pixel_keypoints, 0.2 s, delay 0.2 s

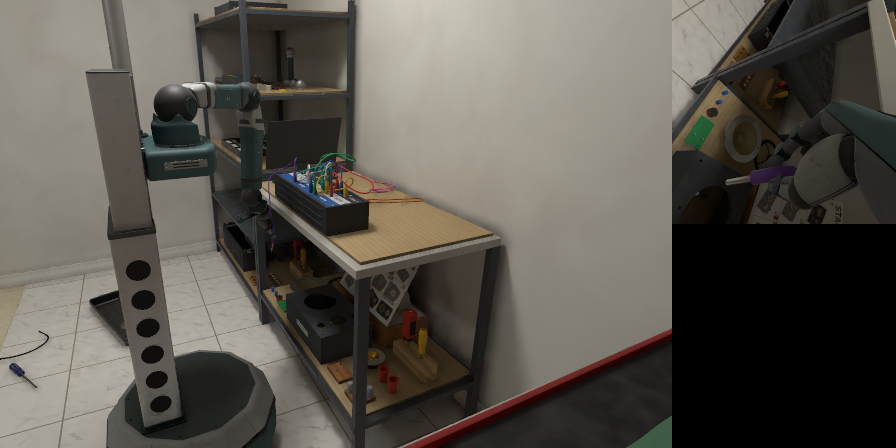R -258 50 1816, 42 86 30, -14 -27 95, 0, tips 10 37 123, 22 56 125, 6 45 63. Base. Camera 1339, 0 -94 -35

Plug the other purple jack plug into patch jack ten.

R416449476431488477431487477t508521492i497481491m500500500 B500500500
